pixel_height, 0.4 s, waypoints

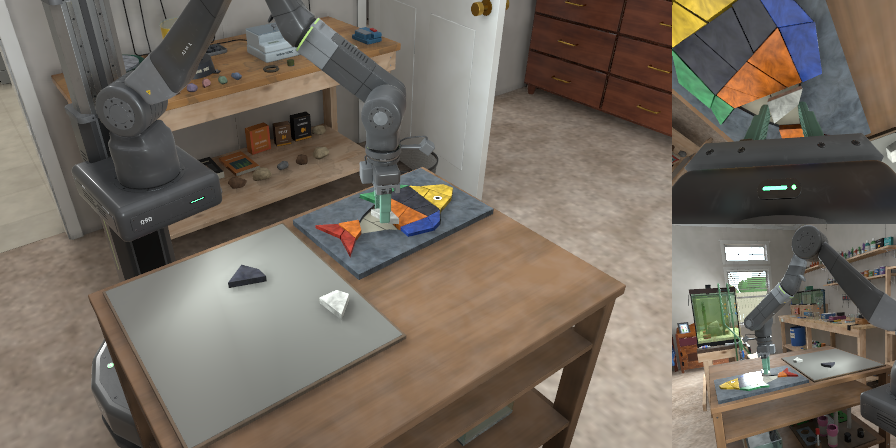R 75 671 1033, 0 100 1, 13 1 -99, 41. Base. Camera 719, -2 56 83, 100 3 0

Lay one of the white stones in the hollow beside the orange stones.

R381211045499501500490 B500500500
